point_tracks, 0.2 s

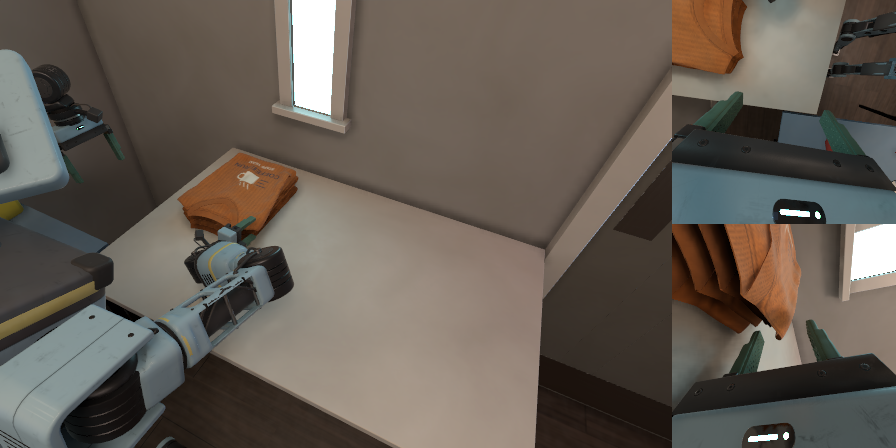R -264 15 1127, 46 -47 75, 13 -80 -58, 60. L -605 -148 926, 16 78 60, -48 60 -65, 108. Base. Camera 887, 5 -71 -70
0: (223.6, 248.1, 1.037)
1: (250.2, 237.8, 1.150)
2: (250.1, 217.4, 1.104)
10: (70.3, 120.6, 0.854)
11: (74.8, 178.2, 0.885)
12: (119.9, 153.5, 0.968)
base: (0.000, 0.000, 0.000)

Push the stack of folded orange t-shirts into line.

0: (225.0, 247.0, 1.041)
1: (251.4, 236.6, 1.154)
2: (251.3, 216.4, 1.107)
10: (70.3, 120.6, 0.854)
11: (74.7, 178.2, 0.885)
12: (119.8, 153.5, 0.967)
